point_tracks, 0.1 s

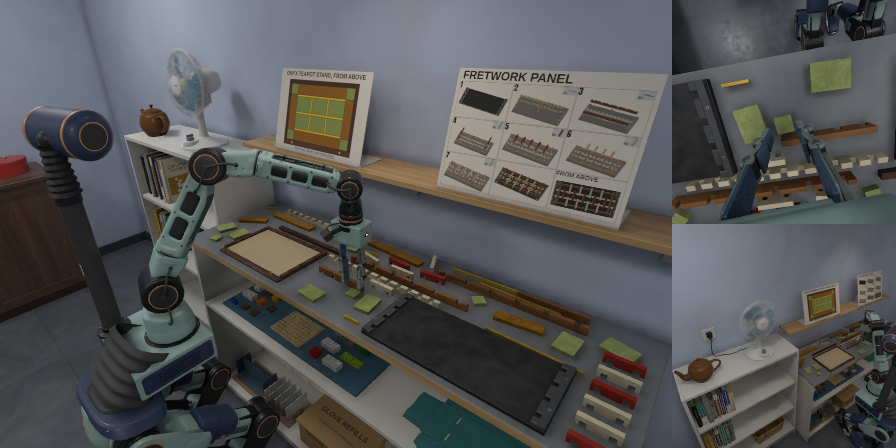R 48 154 1158, 4 90 44, -79 -24 57, 40. Base. Camera 694, -4 -90 -43
0: (350.8, 240.0, 1.105)
1: (360.7, 280.6, 1.141)
2: (343.4, 273.9, 1.175)
base: (0.000, 0.000, 0.000)

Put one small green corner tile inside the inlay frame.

0: (350.8, 241.3, 1.107)
1: (360.7, 281.8, 1.143)
2: (343.4, 275.1, 1.177)
